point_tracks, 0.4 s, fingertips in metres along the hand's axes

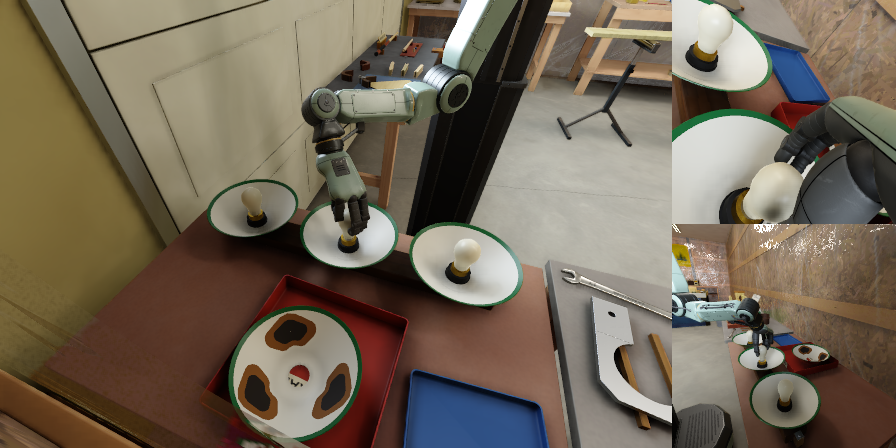R 31 -16 754, 0 73 68, 39 63 -67, 62, tips 19 15 148, 31 96 150, 9 96 150, -13 48 80. Base. Camera 1460, -1 -73 -69
0: (349.1, 175.9, 0.672)
1: (340.7, 206.6, 0.781)
2: (354.7, 227.1, 0.726)
3 thumb: (0.019, 0.015, 0.148)
4 index: (0.031, 0.096, 0.150)
5 middle: (0.009, 0.096, 0.150)
6 ring: (-0.013, 0.048, 0.080)
base: (0.000, 0.000, 0.000)

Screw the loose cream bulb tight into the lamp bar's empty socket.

0: (348.9, 175.8, 0.671)
1: (334.7, 211.4, 0.767)
2: (360.7, 221.1, 0.741)
3 thumb: (0.019, 0.020, 0.148)
4 index: (0.031, 0.091, 0.150)
5 middle: (0.009, 0.091, 0.150)
